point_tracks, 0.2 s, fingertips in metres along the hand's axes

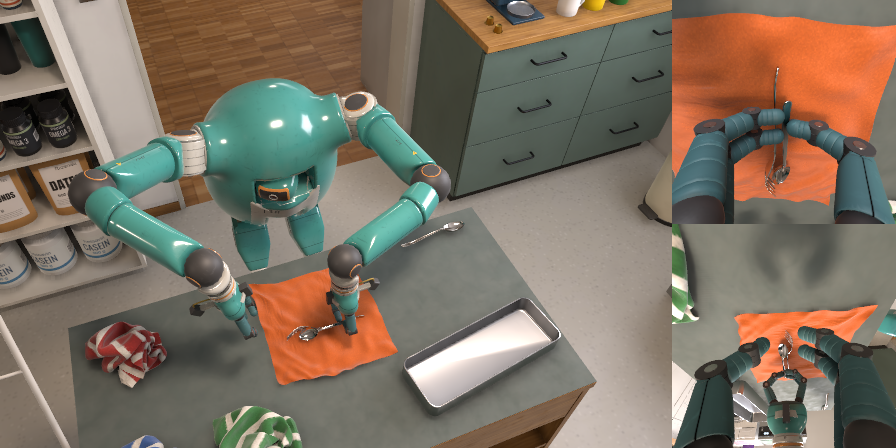R -186 213 1290, 25 56 79, -32 -72 62, 30, tips 0 -24 146, 12 23 147, -12 23 146. L 20 231 1410, 1 66 75, 33 71 -62, 2, tips 0 11 130, 12 -8 131, -12 -7 131. Base. Camera 2101, -1 -66 -76
0: (227.3, 295.4, 1.195)
1: (251.9, 330.9, 1.274)
2: (246.5, 311.9, 1.305)
3 thumb: (0.000, -0.024, 0.146)
4 index: (0.012, 0.023, 0.147)
5 middle: (-0.012, 0.023, 0.146)
10: (343.6, 291.8, 1.320)
11: (345.0, 324.4, 1.403)
12: (341.9, 317.0, 1.417)
13 thumb: (0.000, 0.011, 0.130)
14 index: (0.012, -0.008, 0.131)
15 middle: (-0.012, -0.007, 0.131)
base: (0.000, 0.000, 0.000)

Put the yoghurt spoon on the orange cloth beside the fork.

0: (227.3, 295.4, 1.195)
1: (252.0, 330.9, 1.274)
2: (246.5, 311.8, 1.305)
3 thumb: (0.000, -0.025, 0.146)
10: (342.2, 292.7, 1.322)
11: (343.6, 324.9, 1.406)
12: (340.7, 318.1, 1.418)
13 thumb: (0.000, 0.005, 0.125)
14 index: (0.012, -0.005, 0.130)
15 middle: (-0.012, -0.004, 0.129)
